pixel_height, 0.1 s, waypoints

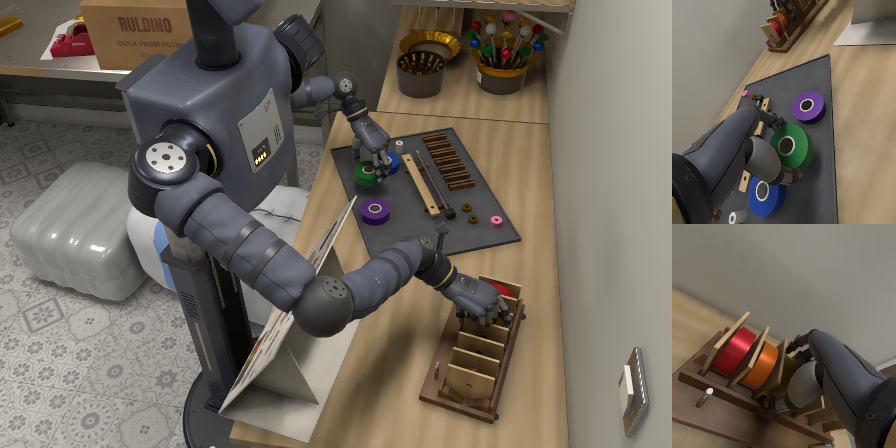R 255 1086 827, 24 97 -10, 88 -26 -39, 54, tips 16 0 124, 15 93 125, 6 44 64, -10 42 57, -22 41 51. L 36 1094 1337, -3 100 -4, -69 1 73, 72, tips 16 -6 125, 23 -95 127, 7 -91 125, -10 -40 60, -21 -40 54. Base. Camera 1170, -3 69 72, 100 4 0

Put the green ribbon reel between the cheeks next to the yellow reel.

R486315102500500500504t500497500i501504500m500499509r500498507l501498506 L382163112489484509486t500489500i500501500m500512499r500499498l500501499 B500500500
